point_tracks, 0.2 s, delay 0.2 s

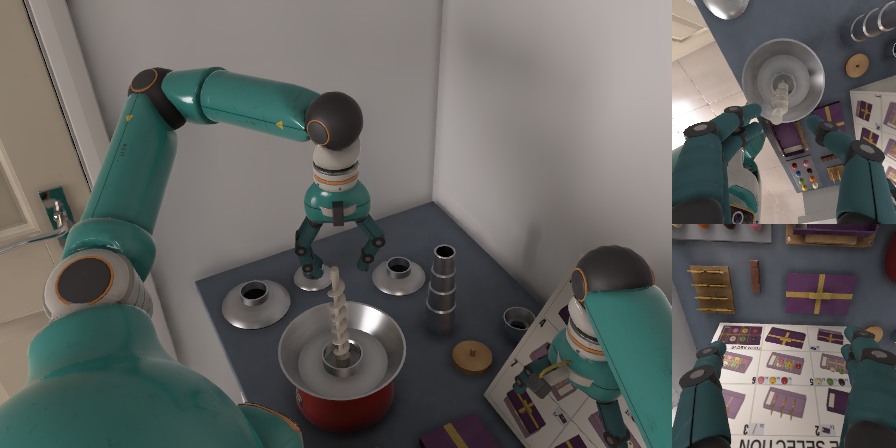R 284 240 770, 5 78 62, -50 -52 70, 126, tips 0 -75 146, 12 74 147, -12 74 147. L 6 57 929, 3 79 62, 100 -5 0, 49, tips 0 34 145, 12 -33 146, -12 -32 146. Base. Camera 924, -5 -78 -62
0: (588.6, 356.5, 0.695)
1: (618.1, 468.6, 0.719)
2: (526.5, 379.8, 0.820)
3: (0.000, -0.075, 0.146)
4: (0.012, 0.074, 0.147)
5: (-0.012, 0.074, 0.147)
10: (336.1, 195.4, 0.856)
11: (362.4, 261.1, 0.930)
12: (315.2, 263.3, 0.929)
13: (0.000, 0.034, 0.145)
14: (0.012, -0.033, 0.146)
15: (-0.012, -0.032, 0.146)
base: (0.000, 0.000, 0.000)

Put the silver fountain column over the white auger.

10: (354.4, 169.9, 0.871)
11: (381.8, 237.9, 0.941)
12: (332.7, 243.5, 0.936)
13: (0.000, 0.035, 0.145)
14: (0.012, -0.034, 0.146)
15: (-0.012, -0.034, 0.146)
